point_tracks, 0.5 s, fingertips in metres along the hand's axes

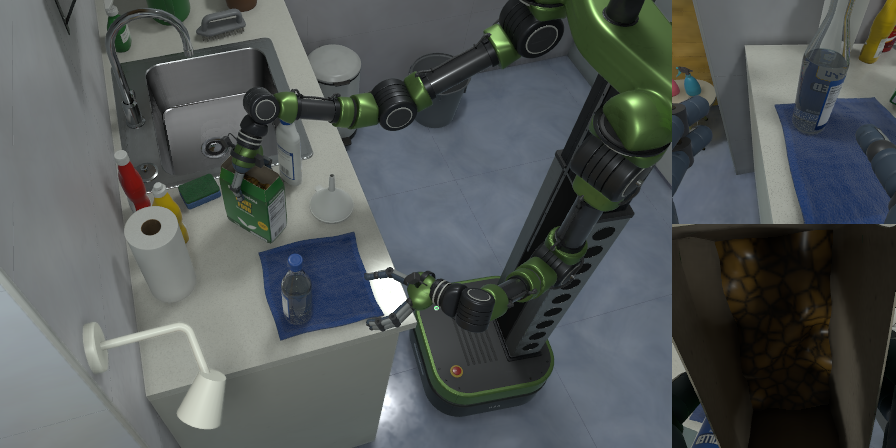R -217 -102 1605, -1 58 82, 55 -68 49, 77, tips 0 -47 145, 12 47 147, -12 47 147. L 84 174 1423, -94 22 25, -3 -82 58, 107, tips 0 63 146, 12 -61 147, -12 -61 147. Camera 2462, 1 -58 -82
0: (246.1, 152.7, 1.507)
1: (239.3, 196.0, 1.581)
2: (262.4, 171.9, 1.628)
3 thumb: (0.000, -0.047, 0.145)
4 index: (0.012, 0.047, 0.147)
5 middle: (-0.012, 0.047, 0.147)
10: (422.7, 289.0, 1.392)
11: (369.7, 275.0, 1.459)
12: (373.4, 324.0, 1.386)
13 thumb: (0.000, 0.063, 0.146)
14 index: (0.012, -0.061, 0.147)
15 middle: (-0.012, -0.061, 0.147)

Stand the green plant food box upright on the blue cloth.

0: (246.2, 150.4, 1.498)
1: (241.1, 192.2, 1.576)
2: (260.7, 171.7, 1.616)
3 thumb: (0.000, -0.026, 0.144)
4 index: (0.012, 0.029, 0.146)
5 middle: (-0.012, 0.029, 0.146)
10: (423.0, 289.1, 1.392)
11: (370.0, 275.1, 1.459)
12: (373.7, 324.1, 1.386)
14 index: (0.012, -0.062, 0.147)
15 middle: (-0.012, -0.062, 0.146)
